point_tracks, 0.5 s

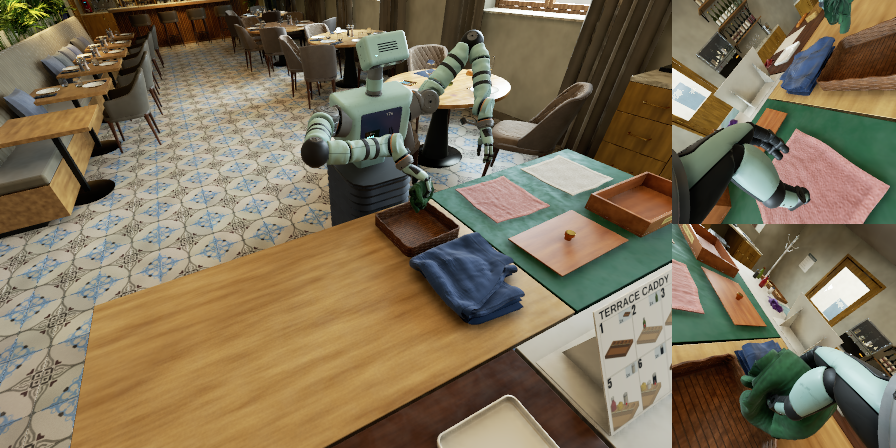R 305 -106 1170, 19 84 51, 70 25 -67, 12, tips 14 28 104, 18 51 105, 3 53 105. L 611 -281 1379, 6 78 62, -12 -61 78, 48, tips 12 -9 105, 18 -70 105, 4 -70 105. Base. Camera 853, -6 -78 -62
0: (418.9, 161.6, 1.109)
1: (416.9, 192.4, 1.181)
2: (424.8, 194.1, 1.160)
3: (0.014, 0.028, 0.104)
4: (0.018, 0.051, 0.105)
5: (0.003, 0.053, 0.105)
10: (487.7, 128.3, 1.304)
11: (477.4, 152.2, 1.405)
12: (485.0, 159.6, 1.352)
13: (0.012, -0.009, 0.105)
14: (0.018, -0.070, 0.105)
15: (0.004, -0.070, 0.105)
base: (0.000, 0.000, 0.000)

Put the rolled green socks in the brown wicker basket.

0: (418.5, 161.6, 1.109)
1: (418.1, 192.7, 1.177)
2: (423.0, 193.8, 1.163)
3: (0.015, 0.044, 0.099)
4: (0.017, 0.041, 0.101)
5: (0.003, 0.047, 0.103)
10: (487.4, 128.2, 1.304)
11: (477.2, 152.1, 1.405)
12: (484.8, 159.5, 1.351)
15: (0.004, -0.069, 0.105)
base: (-0.001, 0.017, 0.004)
